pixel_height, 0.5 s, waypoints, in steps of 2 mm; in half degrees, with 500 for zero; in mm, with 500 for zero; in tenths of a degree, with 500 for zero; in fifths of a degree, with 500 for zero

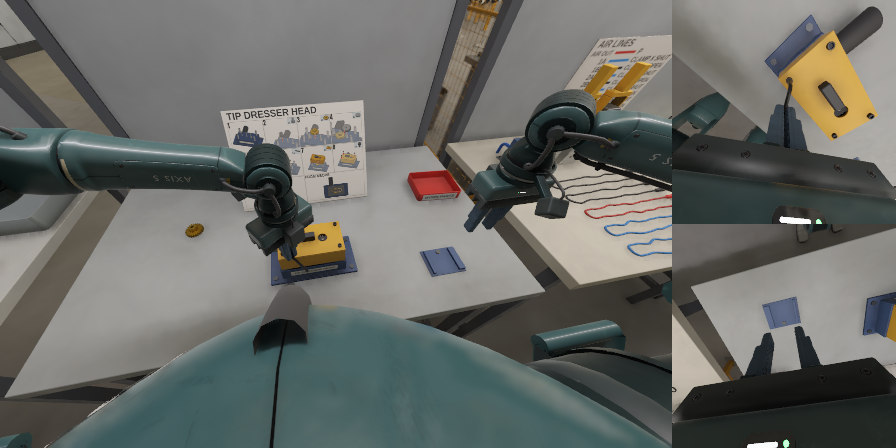R 290 346 291, 0 100 1, -98 0 -18, 30. L -98 403 259, -2 100 0, 68 1 73, 4. Base. Head -10 50. Camera 1398, 0 77 64, 100 0 0

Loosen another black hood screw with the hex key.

R479223526 L287249504500524499497 B500500500 E500500
